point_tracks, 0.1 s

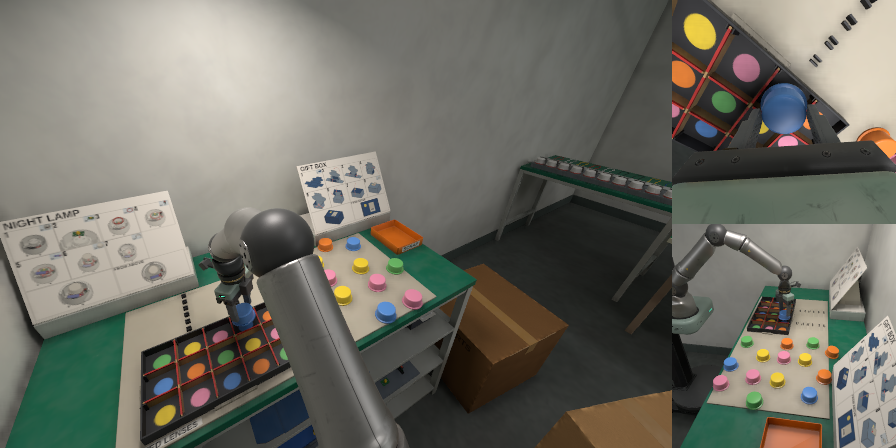R -277 247 795, 0 86 52, 24 -50 83, 58. Base. Camera 708, 0 -86 -52
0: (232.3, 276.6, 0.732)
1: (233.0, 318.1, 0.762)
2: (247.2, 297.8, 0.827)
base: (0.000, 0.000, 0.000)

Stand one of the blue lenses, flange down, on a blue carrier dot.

0: (233.0, 279.2, 0.737)
1: (234.4, 319.2, 0.770)
2: (247.1, 300.8, 0.828)
